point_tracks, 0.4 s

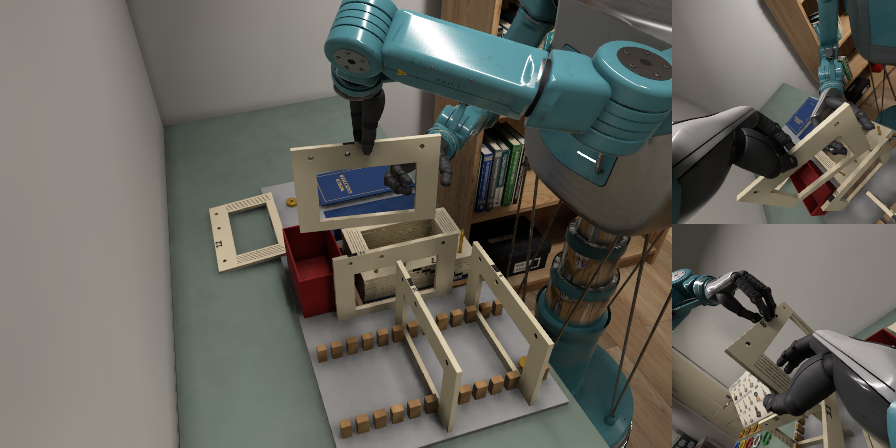R 140 -66 826, 11 59 -80, -99 11 -6, 45, tips 15 17 124, 24 77 125, 6 77 126. L 44 -118 766, 6 77 63, 10 63 -77, 3, tips 16 -39 124, 24 -56 125, 6 -56 125. Base. Camera 748, -5 -77 -64
0: (407.8, 144.3, 0.922)
1: (445.0, 178.7, 0.828)
2: (404.2, 183.1, 0.825)
3: (0.015, 0.017, 0.124)
4: (0.024, 0.077, 0.125)
5: (0.006, 0.077, 0.126)
10: (363.1, 61.6, 0.690)
11: (366.2, 145.5, 0.757)
12: (364.0, 137.5, 0.775)
13: (0.016, -0.039, 0.124)
14: (0.024, -0.056, 0.125)
15: (0.006, -0.056, 0.125)
base: (0.000, 0.000, 0.000)

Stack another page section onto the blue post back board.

0: (407.9, 144.1, 0.922)
1: (440.7, 179.0, 0.828)
2: (408.7, 182.4, 0.825)
3: (0.015, 0.027, 0.124)
4: (0.023, 0.069, 0.125)
5: (0.007, 0.068, 0.125)
10: (363.3, 61.0, 0.690)
11: (366.3, 144.5, 0.758)
12: (364.3, 137.5, 0.774)
13: (0.017, -0.055, 0.118)
14: (0.022, -0.048, 0.123)
15: (0.006, -0.048, 0.121)
